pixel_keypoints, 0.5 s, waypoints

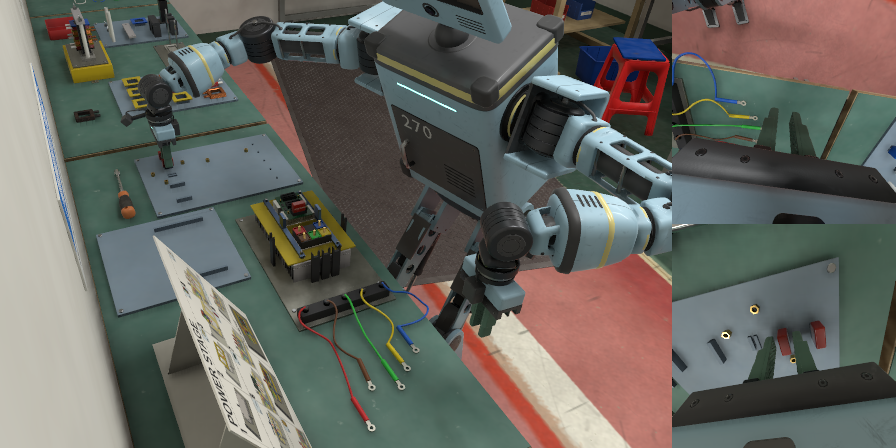R -471 -179 1658, -3 78 62, -44 -57 70, 25. L 254 177 1046, -4 80 60, 38 57 -73, 17. Base. Camera 911, 3 -79 -61

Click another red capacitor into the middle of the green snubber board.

R325346500332406505331400495 L656573500 B500500500
